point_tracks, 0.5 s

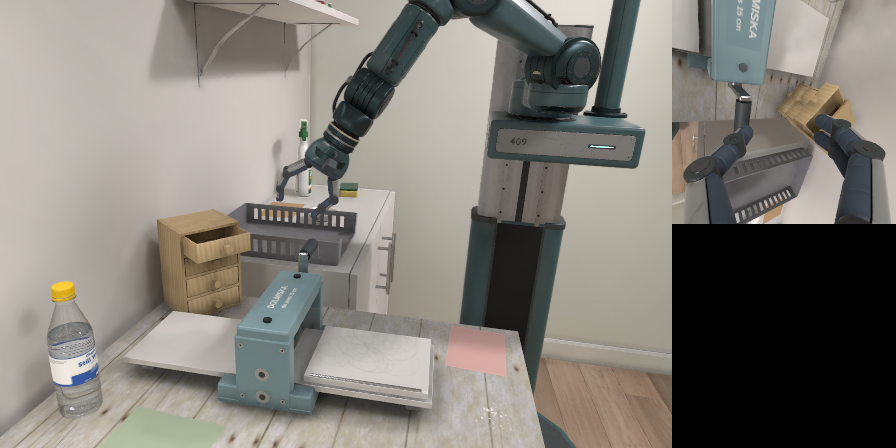R -66 -38 905, -54 79 29, -84 -48 -25, 58, tips 0 -37 122, 10 35 123, -10 35 123. Camera 518, 3 -95 -32
0: (333.9, 146.3, 0.870)
1: (316.6, 212.5, 0.915)
2: (279.5, 191.4, 0.896)
3: (0.000, -0.037, 0.122)
4: (0.010, 0.035, 0.123)
5: (-0.010, 0.035, 0.123)

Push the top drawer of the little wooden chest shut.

0: (290.0, 181.8, 0.918)
1: (279.5, 238.3, 0.982)
2: (243.1, 228.0, 0.943)
4: (0.010, 0.036, 0.123)
5: (-0.010, 0.036, 0.123)
